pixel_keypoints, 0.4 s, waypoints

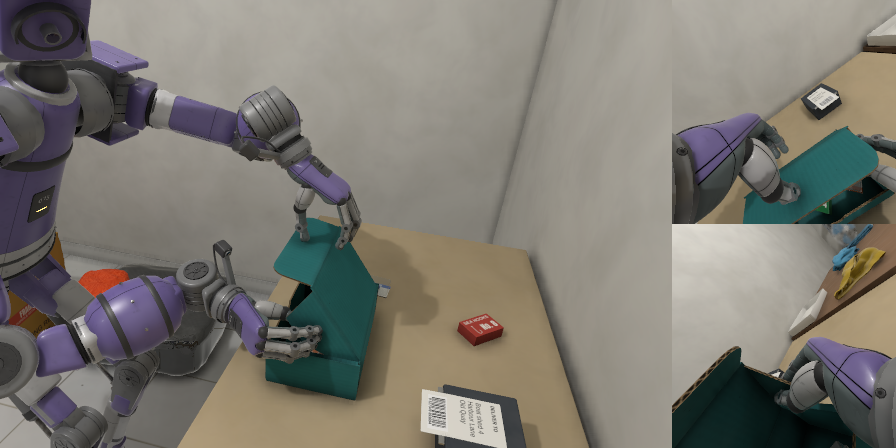R -35 165 706, 98 12 13, 6 47 -88, 0, tips 14 38 124, 18 50 125, 3 52 125, -13 51 122. L -22 23 769, -6 89 45, -97 -16 19, 47, tips 15 -16 124, 21 -78 125, 4 -78 125, -12 -79 122. Base. Camera 591, 8 -89 -45

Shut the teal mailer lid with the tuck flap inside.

R401647501478651502478664502t501527488i501485493m501494497r501494498 L480445525464539523504543518t500500500m500500500 B500500500
